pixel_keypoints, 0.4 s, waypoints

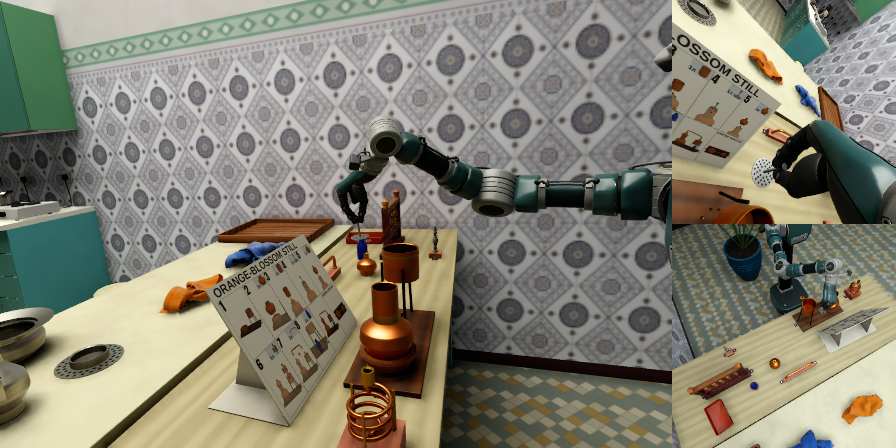R 54 -16 955, 20 90 37, -79 -7 60, 0, tips 16 39 124, 23 51 125, 6 57 125, -10 43 56, -22 42 51. Base. Camera 502, -7 -97 -22

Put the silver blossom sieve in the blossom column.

R511421500523490502518489498t500514495i499496498m499488494r500500500l500500500 B452594498
